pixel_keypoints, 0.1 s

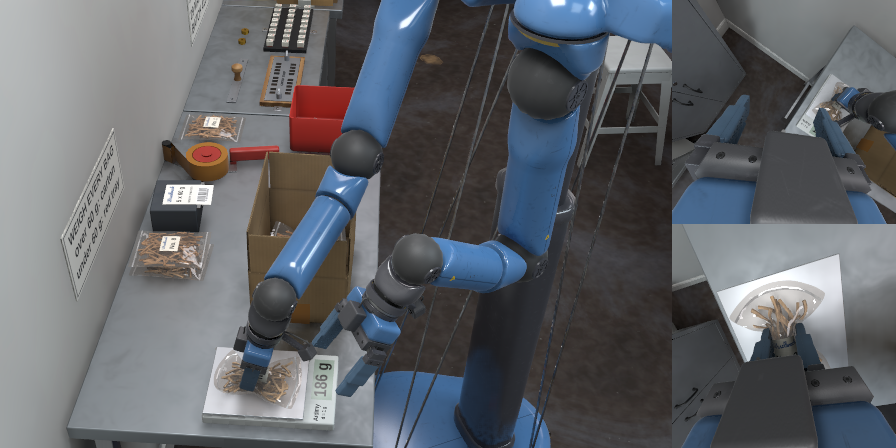R -165 291 1599, -26 72 65, 14 -64 76, 33. L -2 220 1309, -55 76 36, -37 -60 71, 94. Base. Camera 2112, 2 -77 -64

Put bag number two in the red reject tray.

R426666500412737502416712498 L540625500484668501511749499 B500500500
